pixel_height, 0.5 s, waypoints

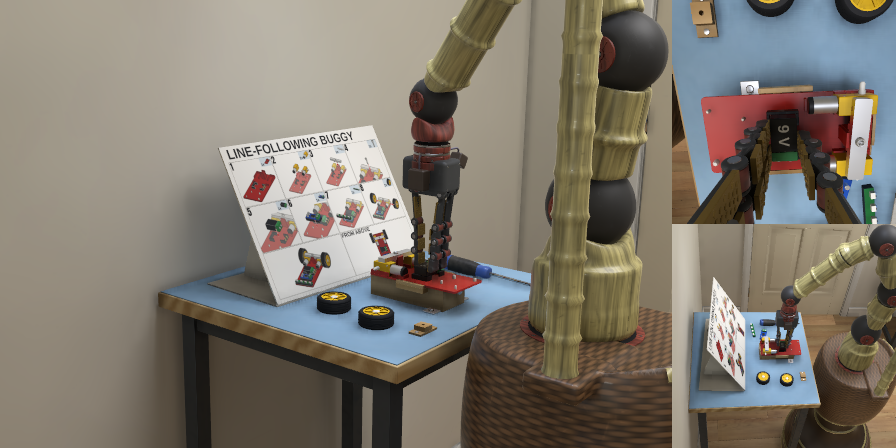R 167 453 1602, 0 100 0, -76 0 65, 25. Camera 534, 0 24 97, 100 -1 0

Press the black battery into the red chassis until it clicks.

R428259076500500500475
